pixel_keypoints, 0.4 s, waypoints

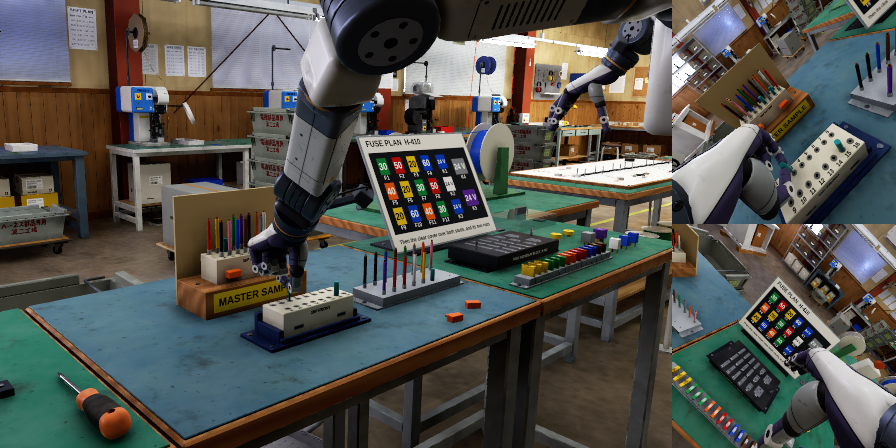R 546 -219 1364, -2 98 20, -80 -13 58, 96, tips 15 -12 123, 21 106 124, 4 106 125, -13 107 122, -28 104 102. L -80 107 975, -2 96 29, 48 27 -84, 0, tips 18 -36 106, 19 -54 108, 7 -45 63, -10 -43 56, -22 -42 51. Base. Camera 372, 2 -98 -20

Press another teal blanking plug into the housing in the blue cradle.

R745271500 L450496500452605501447599501t502485491i503514491m500500500r500500500l500500500 B500500500
